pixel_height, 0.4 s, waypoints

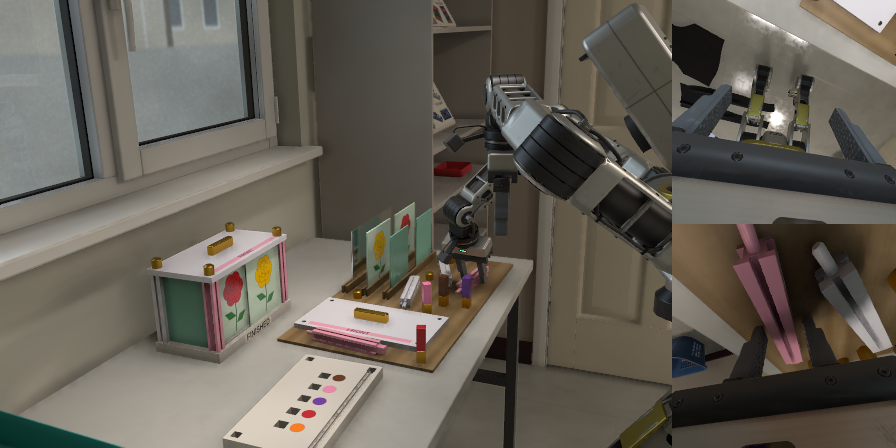R 320 599 1561, 24 91 35, -83 0 56, 40. L 269 313 1085, 0 100 0, 26 0 97, 110. Base. Camera 626, -1 28 96, 100 4 0

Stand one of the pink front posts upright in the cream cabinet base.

R473275026500500500460 L501217313
